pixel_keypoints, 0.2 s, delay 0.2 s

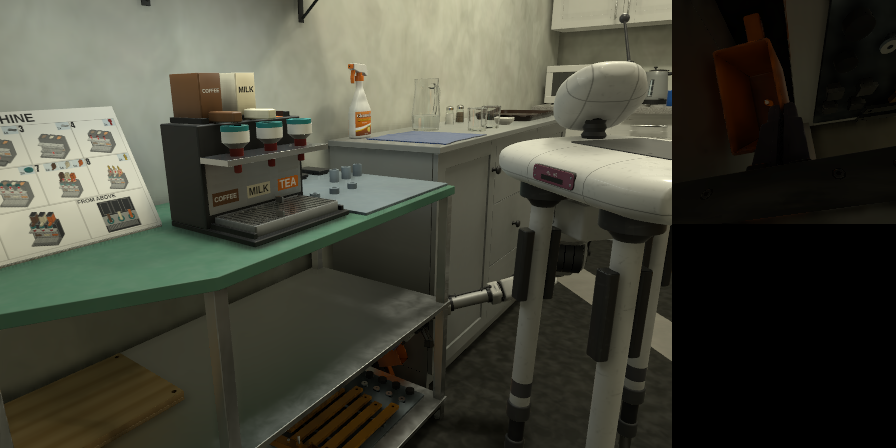R 209 438 1795, -46 70 55, -56 26 -79, 2. Base. Camera 1103, -3 -96 -27

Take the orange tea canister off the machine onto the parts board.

R573650502554676500552679505 B500500500
